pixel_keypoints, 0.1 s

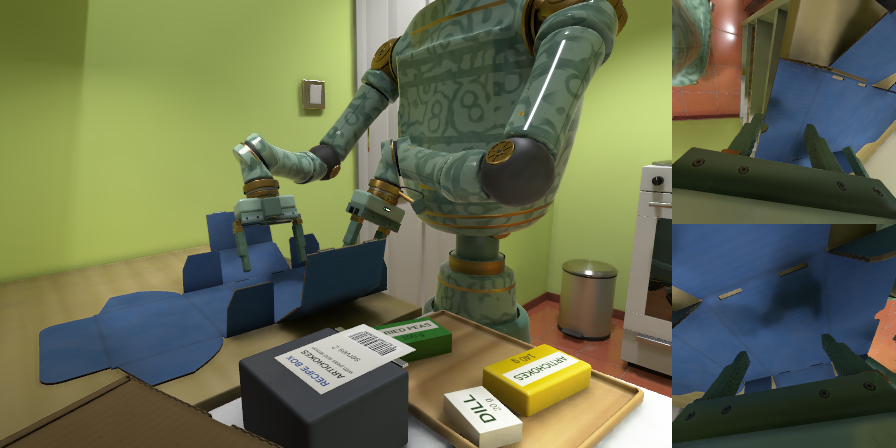R -116 70 791, 21 97 -15, 87 -11 47, 100. L 43 65 818, -38 92 1, -71 -29 -64, 58. Base. Camera 279, -3 -98 -20

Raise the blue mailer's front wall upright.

R426481497411581492468562503 L541486505504563508532576505 B500500500
